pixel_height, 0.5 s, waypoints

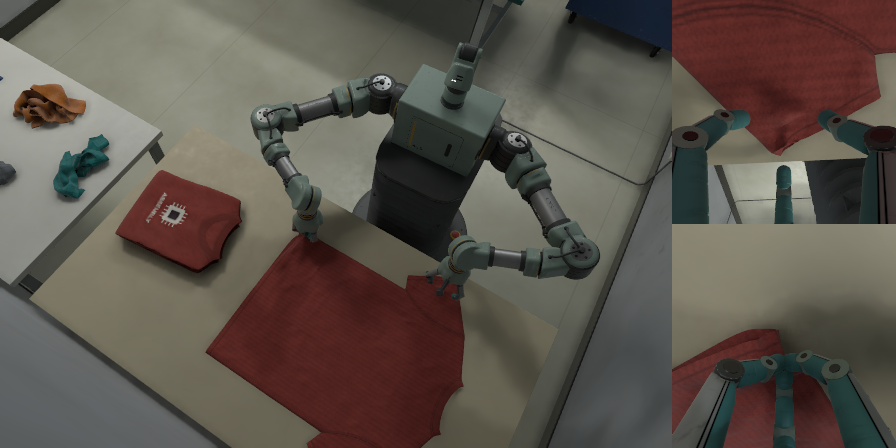R -59 1467 690, 0 100 -1, 100 0 -4, 0, tips 0 -6 143, 6 3 143, -5 3 143. L 379 1466 526, 0 100 0, -99 0 10, 80, tips 0 48 147, 41 -24 147, -41 -24 147. Base. Camera 1506, 2 90 44, 100 -2 0

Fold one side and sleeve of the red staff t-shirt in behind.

R308233039501500500517t500516490i477487481m522487482 L444285031500505500500t500500500i499500500m500500500
